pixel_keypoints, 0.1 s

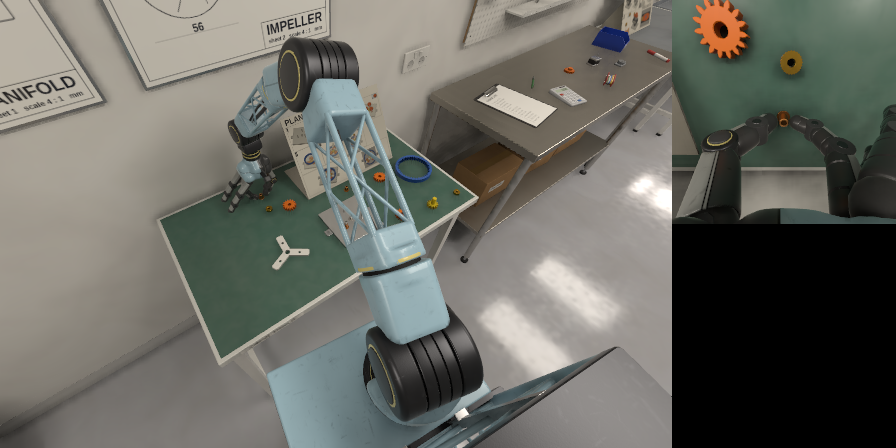R -285 -116 1149, -4 62 78, -82 43 -38, 16, tips 0 -21 176, 30 125 157, 0 18 178, -30 125 157. Camera 868, 0 -61 -79

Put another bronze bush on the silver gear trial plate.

R418416500427451498421454502t500505500i500500500m500495500r500500500
